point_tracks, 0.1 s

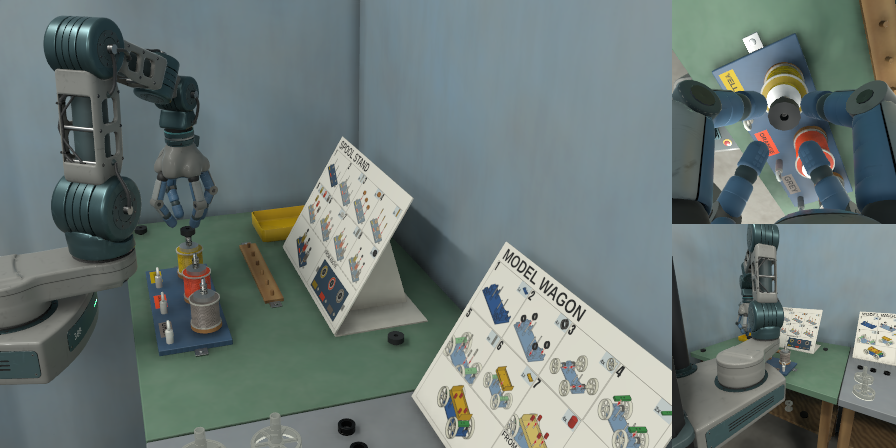R -315 -18 1564, 0 92 39, 63 30 -71, 45, tips 0 -32 157, 32 0 158, 0 32 158, -33 0 158. Base. Camera 1544, 0 -92 -39
0: (180.7, 160.1, 1.517)
1: (177.9, 209.9, 1.587)
2: (193.1, 219.1, 1.541)
3: (0.000, -0.032, 0.157)
4: (0.032, 0.000, 0.158)
5: (0.000, 0.032, 0.158)
6: (-0.033, 0.000, 0.158)
base: (0.000, 0.000, 0.000)

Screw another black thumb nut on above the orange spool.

0: (174.7, 143.2, 1.525)
1: (168.5, 194.7, 1.589)
2: (190.9, 200.8, 1.556)
